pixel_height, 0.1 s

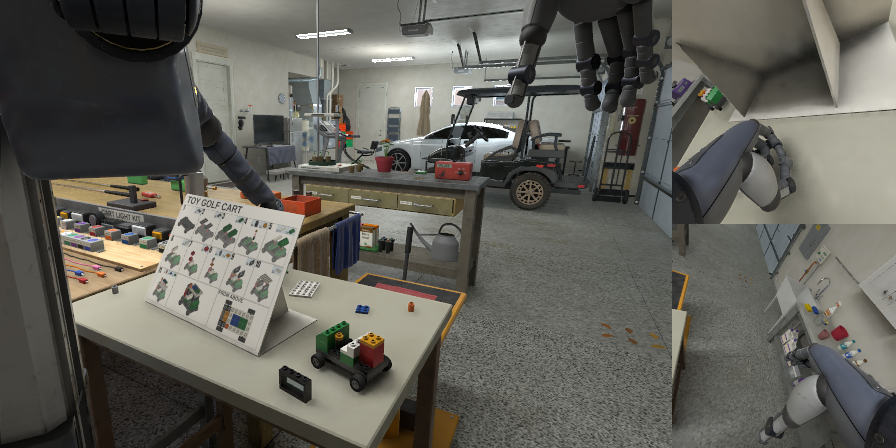R 217 -27 400, 0 100 0, 92 0 40, 96, tips 15 -12 123, 21 106 124, 4 106 125, -13 107 122, -28 104 102. L -205 452 1073, 0 100 0, -4 0 100, 3, tips 18 -33 106, 19 -59 108, 7 -44 67, -10 -40 60, -21 -40 54. Base. Camera 458, 0 25 97, 100 -1 0

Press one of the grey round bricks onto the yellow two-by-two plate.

R559096484 L264280008500500499497t501492496i502510495m500500497r500499498l500499498 B500500500
